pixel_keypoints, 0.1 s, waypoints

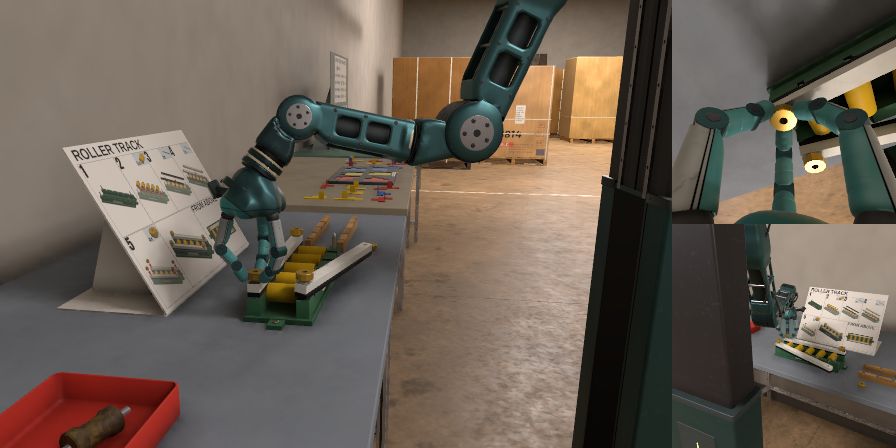R -124 74 857, 0 97 23, 93 -8 35, 21, tips 0 -19 152, 16 9 151, -17 10 151. Base. Camera 349, 0 -97 -23

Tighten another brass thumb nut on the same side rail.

R417456500407571500430567500t500499500i501500500m499500500 B500500499
